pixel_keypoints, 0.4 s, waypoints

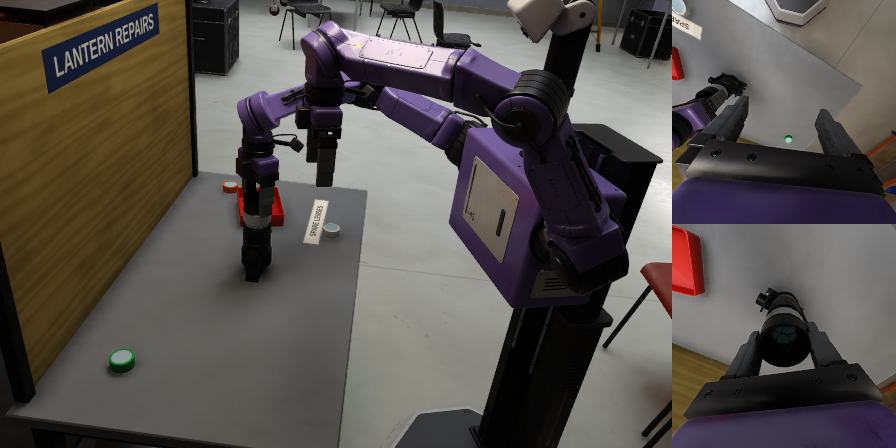R -174 -44 1288, -8 87 49, 59 44 -67, 62. L -31 -103 1055, -8 87 49, 20 50 -84, 94. Base. Camera 782, 8 -87 -49

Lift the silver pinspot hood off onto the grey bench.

R422393500405467474437468525 L487319500 B500500500
